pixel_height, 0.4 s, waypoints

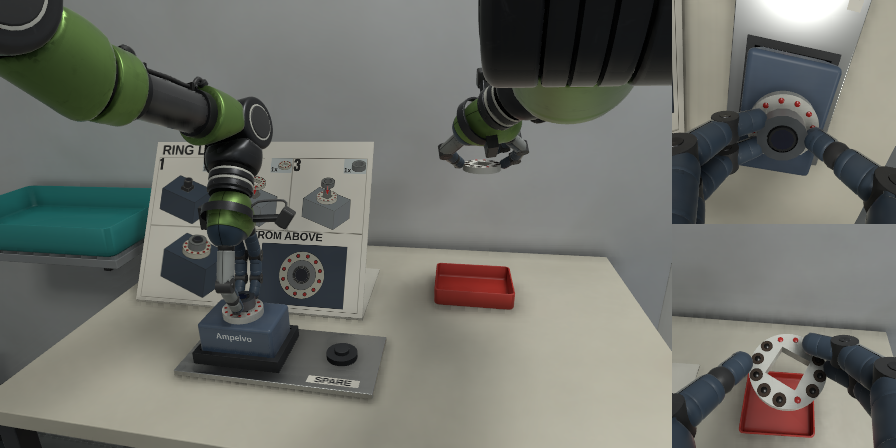R 221 174 752, 17 60 78, 99 -12 -12, 44, tips 0 -32 145, 12 22 145, -12 37 147. L -147 320 601, 1 100 -1, -13 0 -99, 27, tips 0 23 144, 12 -21 146, -12 -21 146. Base. Camera 419, -2 34 94, 100 5 0

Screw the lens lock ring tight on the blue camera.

R479157245500500500485t500510498i500499500m500482496 L241294099500615501485t500487495i500509497m500511496 B500500500
